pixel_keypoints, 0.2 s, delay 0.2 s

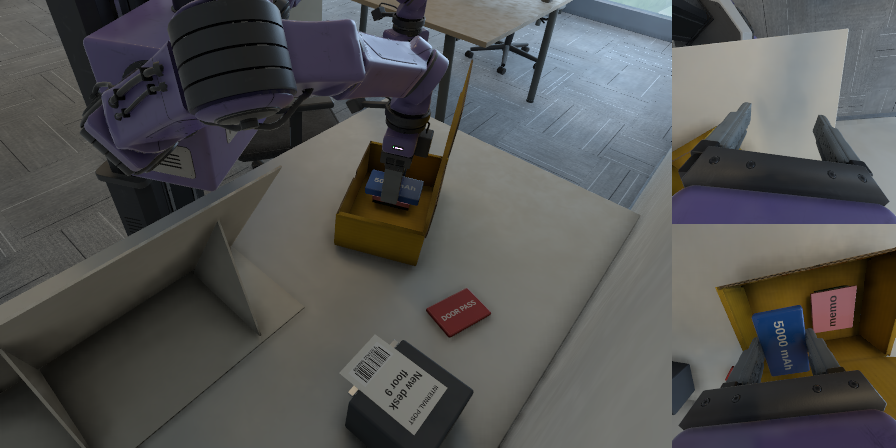R 102 -70 770, -6 71 70, 30 -65 69, 57. L 147 -333 1029, -5 71 70, 85 -33 40, 88. Base. Camera 596, 5 -71 -70

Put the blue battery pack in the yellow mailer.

R560413580547506578554472565 L569212500 B500500500
